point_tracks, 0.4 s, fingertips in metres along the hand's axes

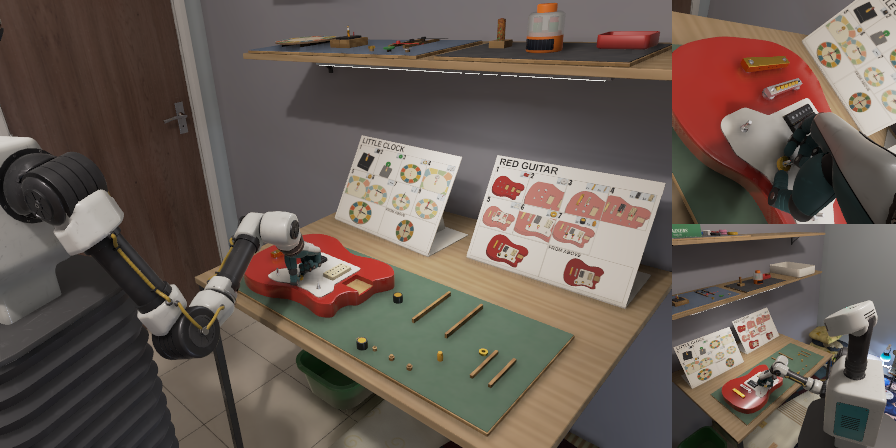R -91 145 1328, 8 91 40, 30 -40 87, 10, tips 17 29 106, 18 65 108, 7 43 74, -10 40 66, -21 39 59. Base. Camera 1504, -8 -91 -41
0: (294.4, 237.3, 1.280)
1: (297.7, 282.2, 1.315)
2: (301.8, 276.4, 1.341)
3 thumb: (0.017, 0.029, 0.106)
4 index: (0.018, 0.065, 0.108)
5 middle: (0.007, 0.043, 0.074)
6 ring: (-0.010, 0.040, 0.066)
7 little: (-0.021, 0.039, 0.059)
base: (0.000, 0.000, 0.000)

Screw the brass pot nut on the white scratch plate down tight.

0: (294.6, 237.2, 1.280)
1: (302.2, 280.9, 1.319)
2: (297.3, 277.2, 1.339)
3 thumb: (0.017, 0.033, 0.107)
4 index: (0.018, 0.060, 0.108)
5 middle: (0.007, 0.043, 0.075)
